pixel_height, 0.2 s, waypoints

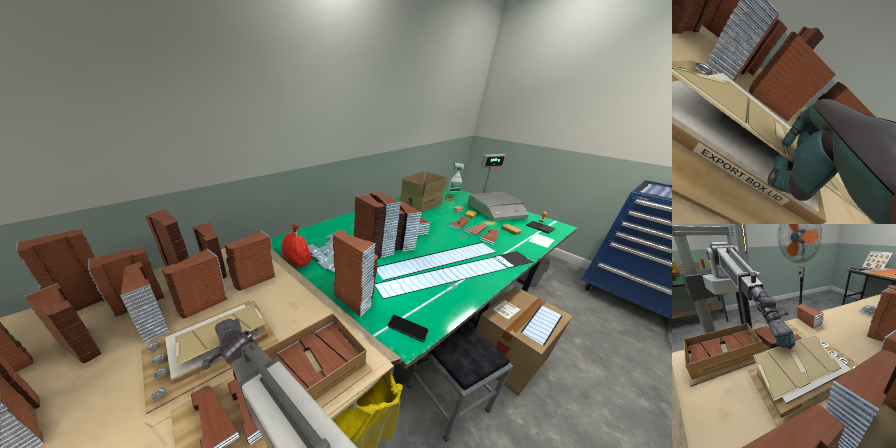R -394 816 637, -21 93 31, -53 -37 77, 2, tips 17 31 104, 19 60 105, 6 36 86, -8 31 78, -18 32 70. Base. Camera 904, 0 48 88, 100 0 0

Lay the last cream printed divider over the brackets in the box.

R223333113499500499499t500497500i501495498m500500500r500500500l500500501 B500500500
